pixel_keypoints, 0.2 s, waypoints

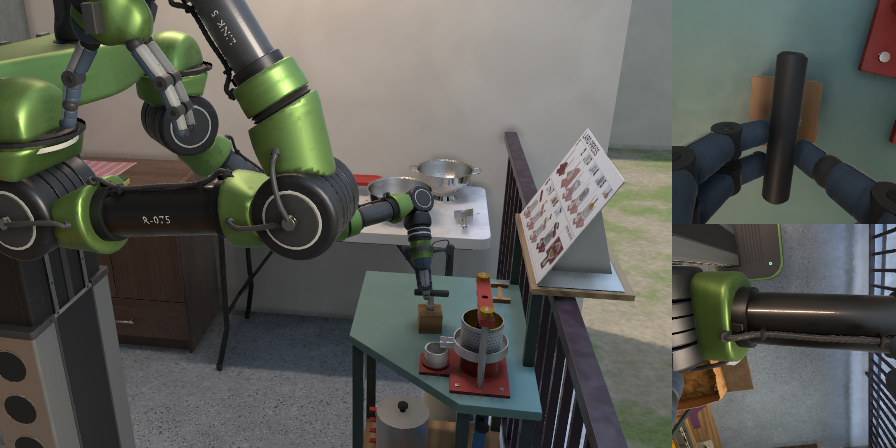R -246 -123 767, 1 92 40, 98 7 -19, 126, tips 0 -75 146, 12 74 147, -12 74 147. L 234 177 1715, 15 91 39, -4 40 -92, 11, tips 0 13 144, 12 -16 146, -12 -15 146. Base. Camera 1762, -1 -92 -40

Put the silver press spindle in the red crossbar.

R274182499234339499348346499 L586504476590570481589564475t500479490i500518493m500517493 B500500500
